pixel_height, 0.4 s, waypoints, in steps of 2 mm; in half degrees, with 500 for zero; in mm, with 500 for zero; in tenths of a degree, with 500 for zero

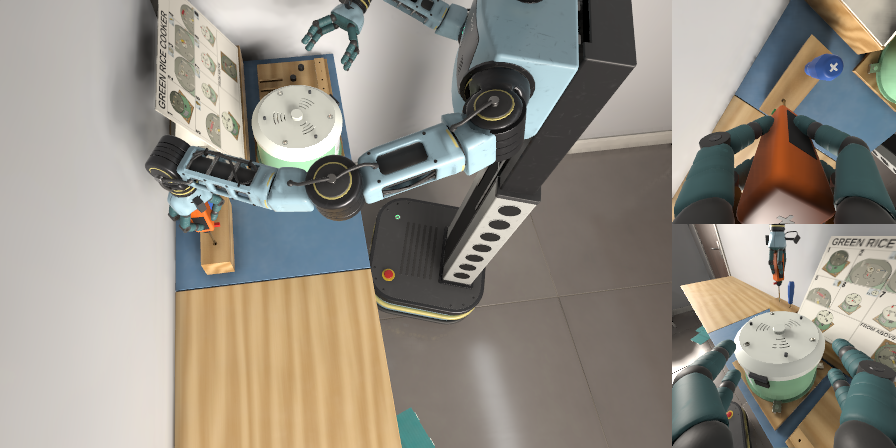R -4 942 929, -51 38 -77, -83 0 55, 100, tips 19 -58 131, 19 59 131, -19 58 131, -19 -58 131. L -275 966 475, 2 100 -1, 72 -1 69, 18, tips 20 17 128, 19 -17 129, -19 -16 129, -19 18 130. Base. Camera 1971, 2 90 43, 100 -2 0

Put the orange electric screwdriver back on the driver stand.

R326051515500500500501t500500500i500500500m500500500r500499500 L205226476499499500485t499467478i501549455m501547456r500450455 B500500500
